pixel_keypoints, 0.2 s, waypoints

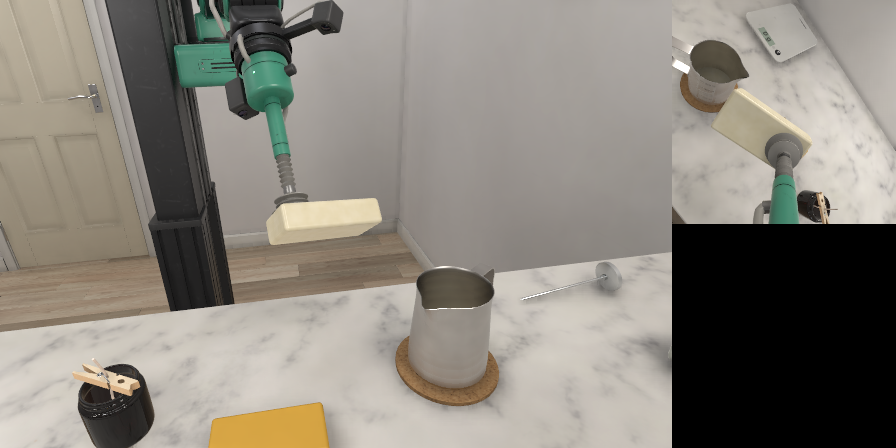R -44 -14 407, 21 95 -23, -40 -13 -91, 0. Camera 360, -3 -91 -42

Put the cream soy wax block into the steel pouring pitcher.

R447318505474468488468461486
